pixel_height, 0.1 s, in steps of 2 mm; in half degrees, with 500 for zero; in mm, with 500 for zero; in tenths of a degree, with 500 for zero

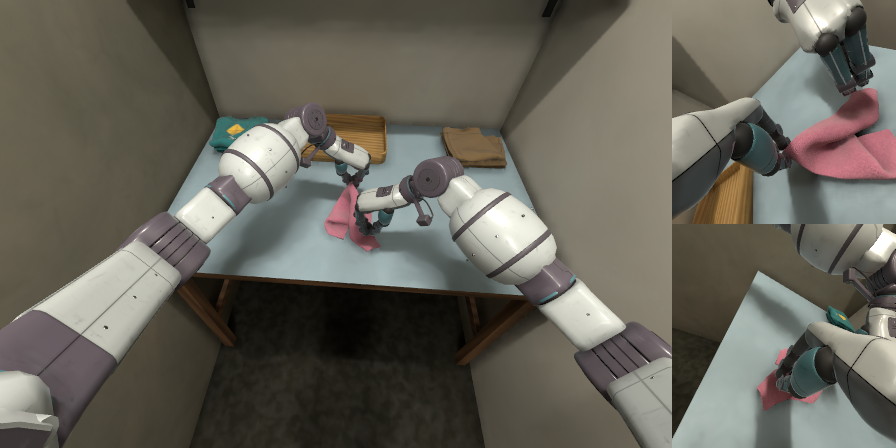R 93 651 510, -4 100 2, -93 -5 36, 0, tips 21 51 153, 30 66 155, 6 64 154. L 53 641 689, 7 98 19, -100 6 5, 0, tips 20 -48 154, 33 -62 155, 6 -57 153. Base. Camera 1528, 0 78 63, 100 0 0

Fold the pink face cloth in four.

R369229435500498500501t500494500i500505500m500506500 L352180444t504475491i496516494m501504497 B500500500
